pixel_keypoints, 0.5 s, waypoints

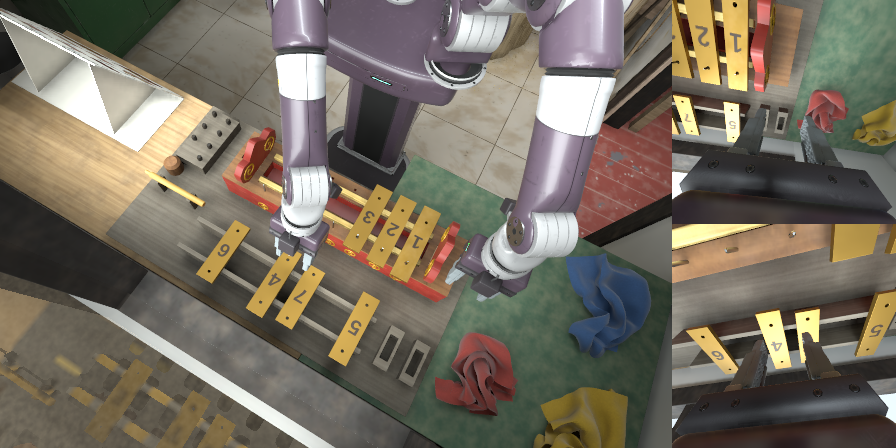R -81 61 778, -16 54 83, 87 47 -13, 50. L 231 104 689, -10 43 90, 87 48 -13, 50. Base. Camera 1675, 5 -35 -93

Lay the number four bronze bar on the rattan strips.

R445523530427557524456582524 L663552500648602500612573500 B500500500
